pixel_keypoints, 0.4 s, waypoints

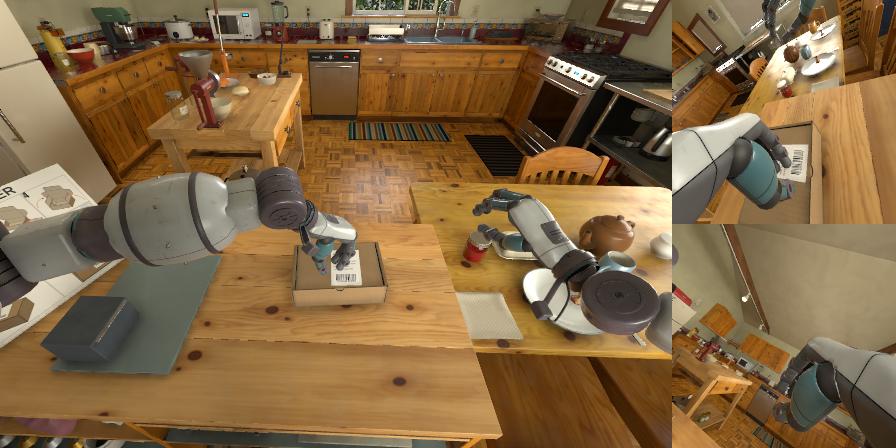R 325 -9 618, -25 -9 96, -17 -98 -14, 18, tips 21 38 153, 30 77 155, 6 77 154. L -9 97 674, -9 75 65, -81 32 -49, 19, tips 21 -38 153, 30 -76 155, 6 -79 154. Base. Head 9 41. Camera 647, 0 -75 -66

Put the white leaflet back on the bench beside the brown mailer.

R696502501647506501646480501t500500500i500500500 L451481481449548479466532486t500500500i499498500m500500500 B500500500
